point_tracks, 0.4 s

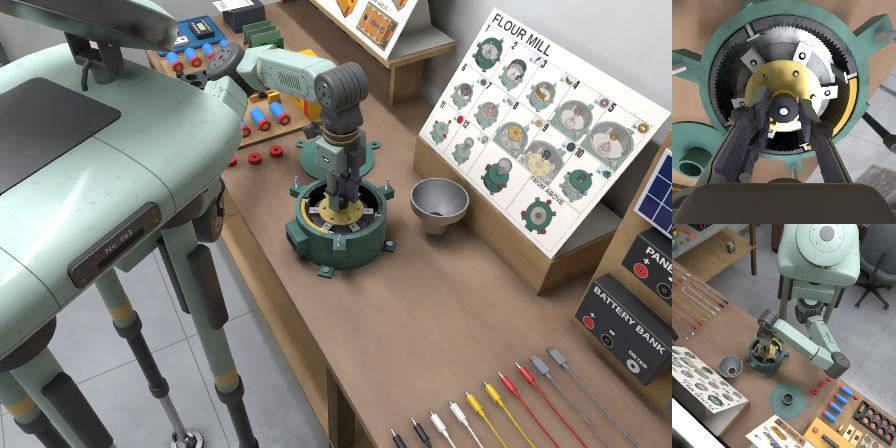R 10 -53 1081, 0 70 72, -65 55 -53, 30. Base. Camera 1651, 0 -70 -71
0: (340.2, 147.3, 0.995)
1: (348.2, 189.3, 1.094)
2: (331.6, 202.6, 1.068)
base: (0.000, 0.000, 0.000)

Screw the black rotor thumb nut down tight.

0: (340.7, 147.6, 0.994)
1: (350.3, 188.3, 1.096)
2: (330.4, 204.3, 1.064)
